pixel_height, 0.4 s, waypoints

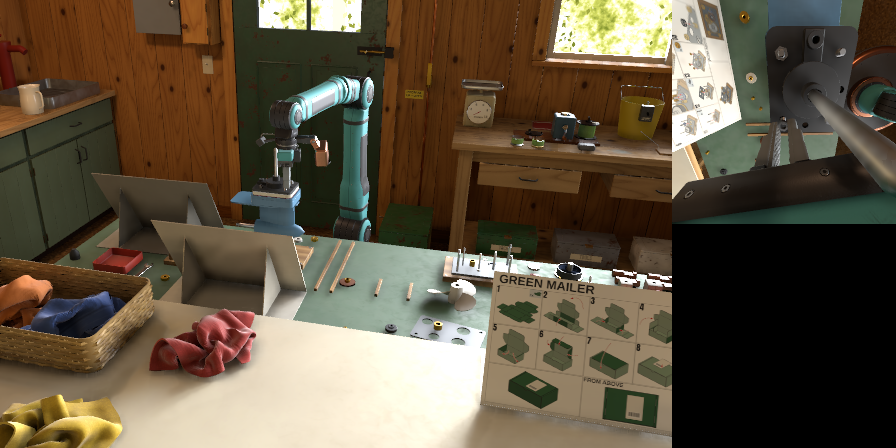R -145 676 1799, 0 100 0, 2 0 100, 12. Base. Camera 967, 1 41 91, 100 -2 0

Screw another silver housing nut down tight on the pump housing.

R286184284500490500494 B500500500
